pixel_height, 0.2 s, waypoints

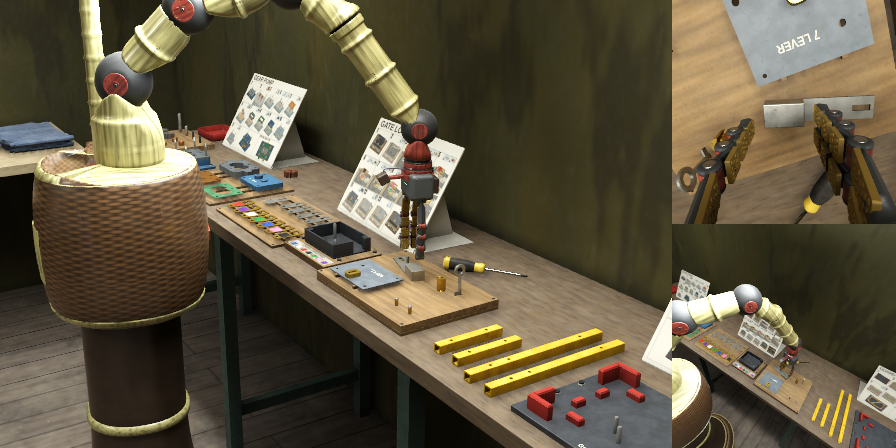R 175 706 1867, -2 100 -1, -22 0 98, 63. Base. Camera 801, 0 33 94, 100 1 0

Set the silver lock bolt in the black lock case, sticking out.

R414249084500500499500 B500500500
